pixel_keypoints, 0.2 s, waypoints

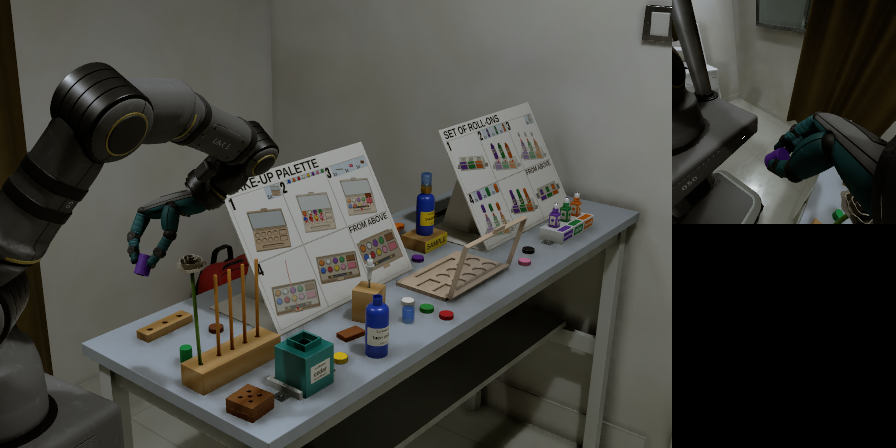R -271 49 1217, -27 94 -21, -89 -16 42, 13, tips 13 27 104, 18 52 105, 3 54 105. Base. Camera 739, 0 -94 -34

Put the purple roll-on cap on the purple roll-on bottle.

R336433500316552502305548498t501517494i499489496m500493497 B508438557
